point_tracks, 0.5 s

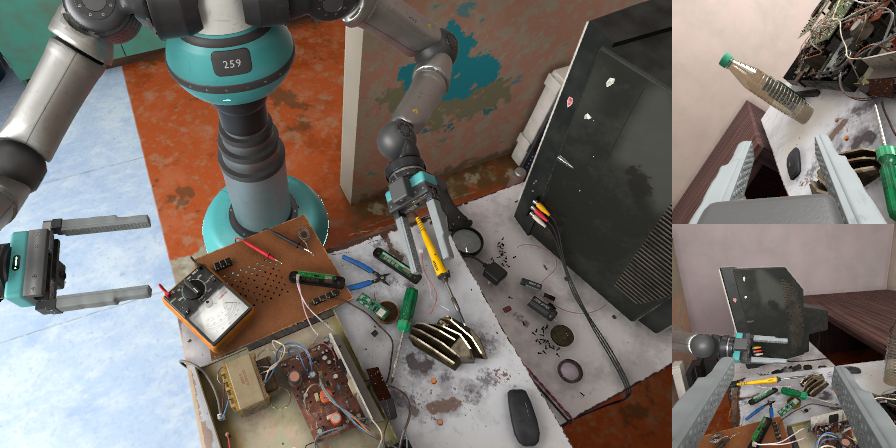R -237 39 582, 98 -11 17, 17 90 -41, 80. L 149 55 757, 18 89 -42, -68 42 60, 50. Camera 1535, 1 -54 -84
0: (30.7, 267.2, 0.562)
1: (138.6, 218.0, 0.602)
2: (138.8, 294.7, 0.562)
10: (410.9, 192.4, 0.807)
11: (412.5, 266.5, 0.778)
12: (448.0, 249.6, 0.736)

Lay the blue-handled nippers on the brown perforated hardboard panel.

0: (30.6, 267.3, 0.562)
1: (138.5, 218.0, 0.602)
2: (138.7, 294.7, 0.562)
10: (391.5, 209.5, 0.773)
11: (386.9, 287.6, 0.770)
12: (430.2, 278.1, 0.765)
